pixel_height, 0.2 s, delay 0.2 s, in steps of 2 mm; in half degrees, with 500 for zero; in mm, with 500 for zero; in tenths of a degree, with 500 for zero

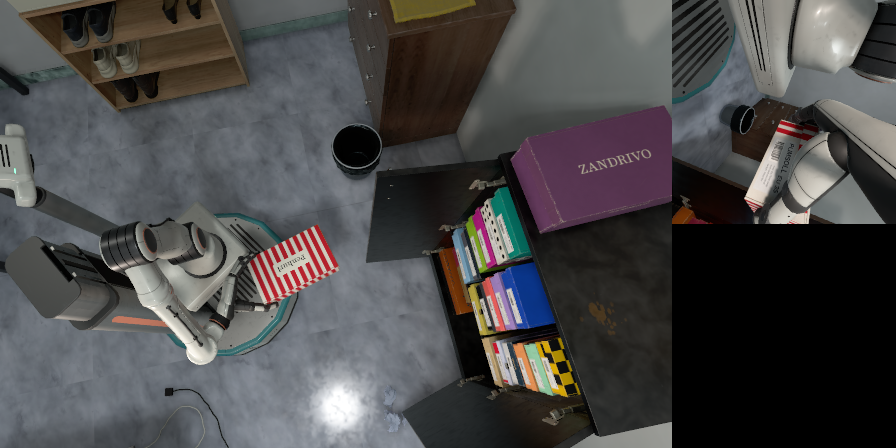R -306 1355 203, 82 44 36, -41 1 91, 136, tips 23 -18 172, 31 153 173, 6 152 174, -17 158 167, -39 149 144. Base. Camera 1987, -5 96 29, 100 5 0

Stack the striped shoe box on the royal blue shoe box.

R264280316500500500498t494523503i499475506m500492501r501491503l500500500 B572422398
